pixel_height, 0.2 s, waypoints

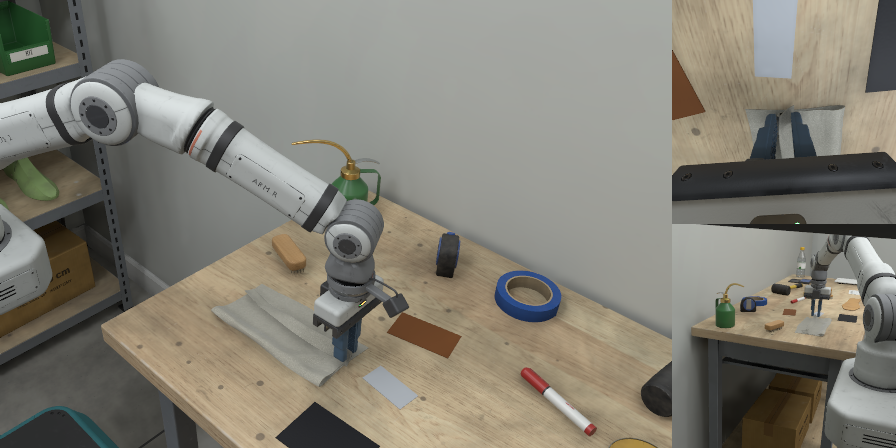R 46 755 758, -1 100 0, -64 -1 -77, 16. Camera 781, 2 57 82, 100 -4 0

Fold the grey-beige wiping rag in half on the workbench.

R345347026500500500501
